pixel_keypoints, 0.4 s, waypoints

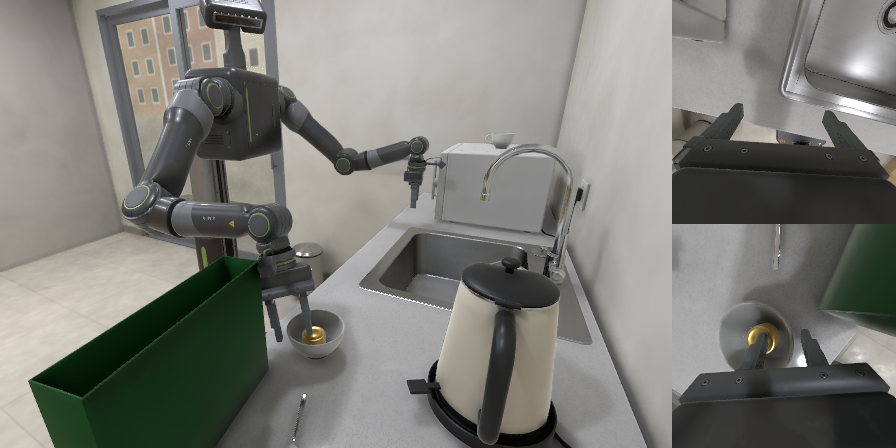R -79 200 601, 20 98 8, -98 21 -7, 45. L 304 -89 1244, 1 95 32, -30 31 -90, 110. Camera 1342, -1 -95 -32

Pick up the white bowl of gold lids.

R443569502470656503442665503 L579418500
